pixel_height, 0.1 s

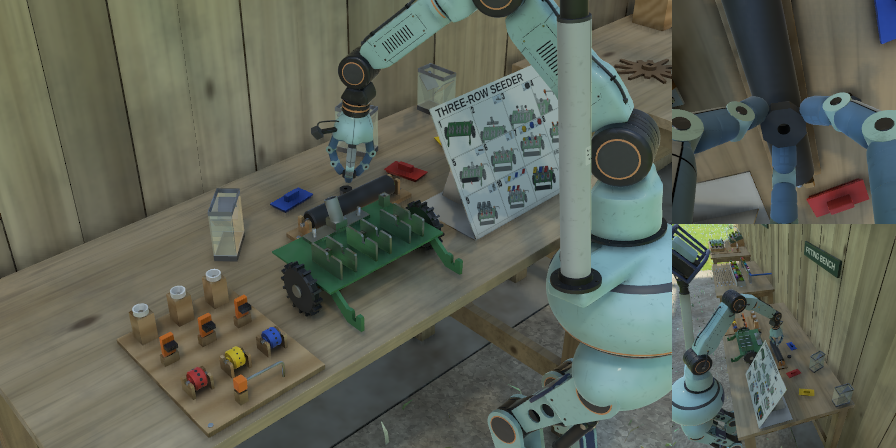R -5 950 1668, -12 99 2, 4 -2 100, 26, tips 0 -20 146, 18 11 146, -18 11 146. Base. Camera 1054, -2 55 84, 100 4 0

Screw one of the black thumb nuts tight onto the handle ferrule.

R352178122498490499485t500507497i489494495m510494496 B500500500
